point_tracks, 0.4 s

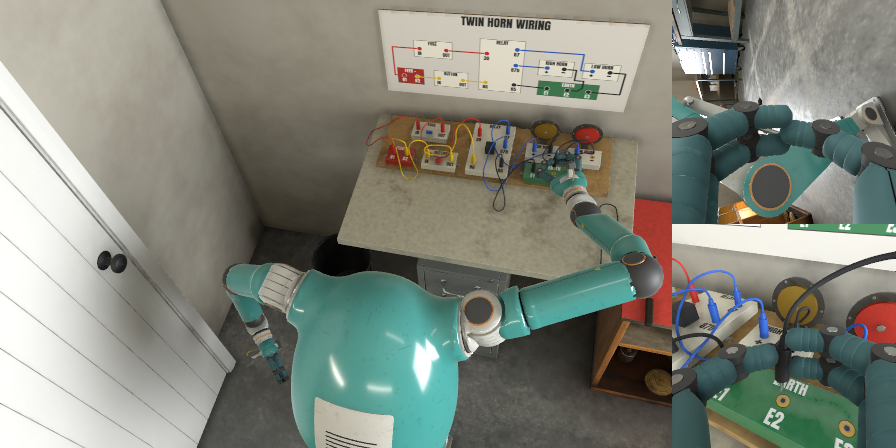R 604 -181 1712, -9 -69 72, 96 -24 -12, 5, tips 0 -13 129, 12 9 131, -12 10 131. L -166 510 1996, 46 86 -22, -6 27 96, 0, tips 0 6 129, 12 -3 130, -12 -3 130. Base. Camera 2340, -16 -56 -82
0: (568.9, 185.4, 1.625)
1: (548.8, 158.6, 1.713)
2: (557.9, 156.2, 1.710)
3: (0.000, -0.013, 0.129)
4: (0.012, 0.009, 0.131)
5: (-0.012, 0.010, 0.131)
10: (267.4, 347.5, 2.022)
11: (283.7, 381.3, 2.006)
12: (283.5, 381.1, 1.987)
13: (0.000, 0.006, 0.129)
14: (0.012, -0.003, 0.130)
15: (-0.012, -0.003, 0.130)
base: (0.000, 0.000, 0.000)

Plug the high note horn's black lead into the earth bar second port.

0: (568.6, 185.5, 1.627)
1: (549.6, 158.4, 1.714)
2: (556.9, 156.6, 1.712)
3: (0.000, -0.007, 0.126)
4: (0.012, 0.005, 0.128)
5: (-0.012, 0.005, 0.128)
10: (267.4, 347.5, 2.022)
11: (283.6, 381.3, 2.006)
12: (283.5, 381.1, 1.987)
14: (0.012, -0.002, 0.130)
15: (-0.012, -0.002, 0.130)
